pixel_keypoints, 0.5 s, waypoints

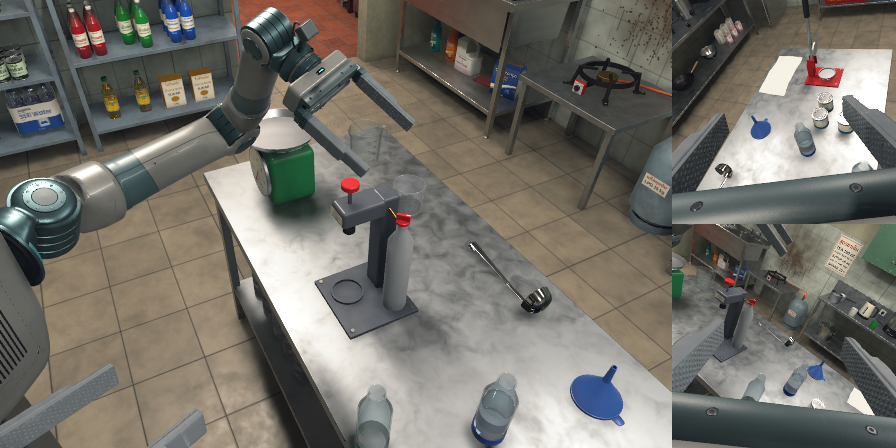R -188 174 511, 57 -36 74, 82 15 -56, 128. L 78 -130 845, 73 68 -2, -59 62 -51, 125. Camera 1112, 0 -75 -66

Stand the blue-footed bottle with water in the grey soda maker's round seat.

R184880499266728499358805499 L556396484581521514627434500
